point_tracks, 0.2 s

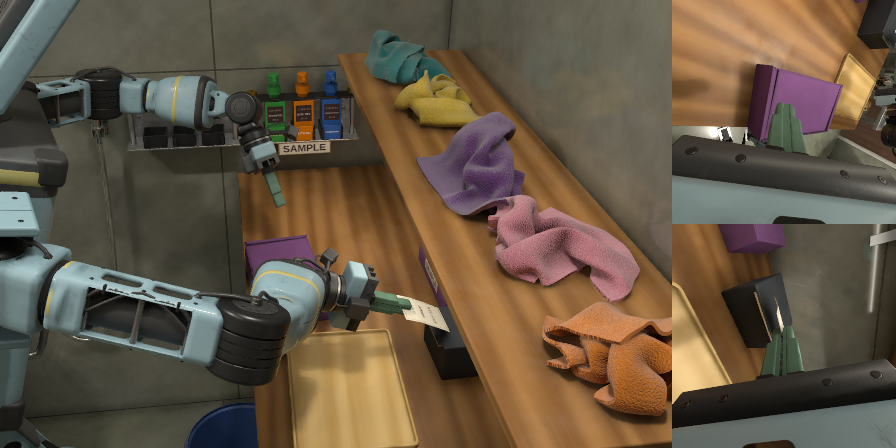R 117 145 1349, 92 21 32, 34 -83 -43, 0. L -120 -49 1637, 36 93 2, 19 -5 -98, 0. Base. Camera 937, 1 -86 -51
0: (338.7, 293.0, 1.310)
1: (399.5, 310.1, 1.354)
2: (404.0, 301.0, 1.345)
10: (258.2, 147.1, 1.635)
11: (278.9, 199.6, 1.628)
12: (277.8, 200.4, 1.647)
base: (0.000, 0.000, 0.000)

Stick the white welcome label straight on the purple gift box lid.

0: (314.7, 282.8, 1.333)
1: (375.3, 299.2, 1.378)
2: (379.8, 288.9, 1.368)
10: (258.0, 147.0, 1.635)
11: (278.8, 199.5, 1.626)
12: (277.6, 200.3, 1.648)
